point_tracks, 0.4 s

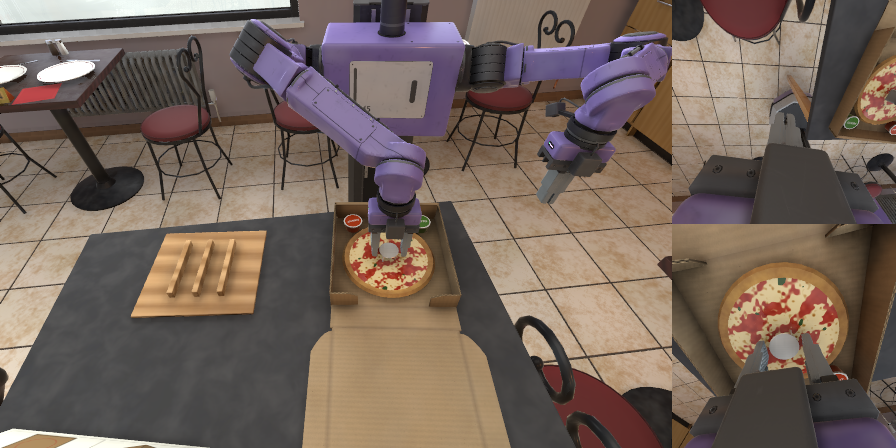R 112 51 729, 2 69 72, -100 -1 4, 50. L 409 -57 670, -7 70 71, -100 -6 -4, 3. Base. Camera 1455, -3 -69 -72
0: (393.8, 205.5, 0.642)
1: (404.9, 247.2, 0.727)
2: (371.6, 246.8, 0.730)
10: (581.7, 139.7, 0.585)
11: (540.4, 193.3, 0.670)
12: (551.9, 194.0, 0.670)
base: (0.000, 0.000, 0.000)

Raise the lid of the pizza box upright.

0: (393.0, 170.5, 0.622)
1: (402.3, 213.1, 0.717)
2: (371.4, 221.7, 0.701)
10: (585.4, 196.1, 0.532)
11: (529.3, 247.2, 0.606)
12: (538.3, 248.4, 0.612)
